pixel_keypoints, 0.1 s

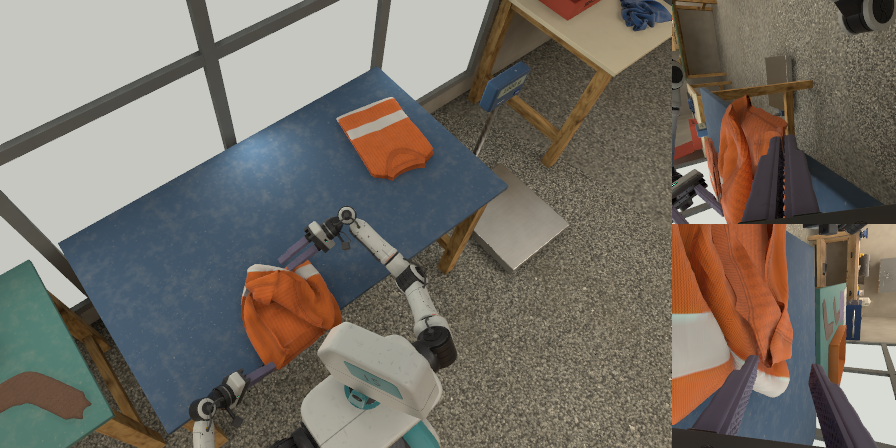R -164 132 1738, -78 62 5, -38 -40 -83, 55. L -207 456 1646, 65 -26 71, -35 73 59, 3. Base. Camera 1684, 3 -49 -87

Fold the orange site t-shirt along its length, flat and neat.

R477526504455565504445553504 L405739500433714498435710502
